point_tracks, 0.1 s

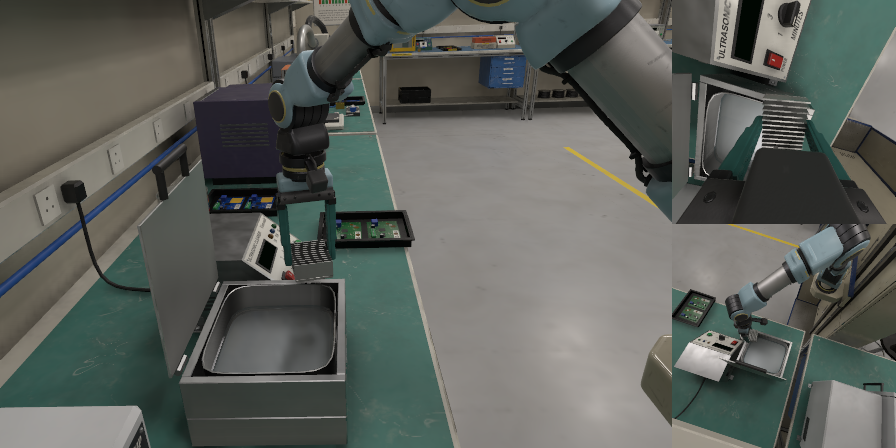R -43 49 796, 4 91 41, 98 -12 17, 59. Camera 1395, -3 -91 -40
0: (303.8, 183.6, 0.747)
1: (284.5, 256.6, 0.789)
2: (332.7, 250.3, 0.803)

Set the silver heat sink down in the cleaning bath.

0: (286.3, 196.1, 0.705)
1: (270.1, 271.3, 0.751)
2: (315.3, 266.8, 0.758)
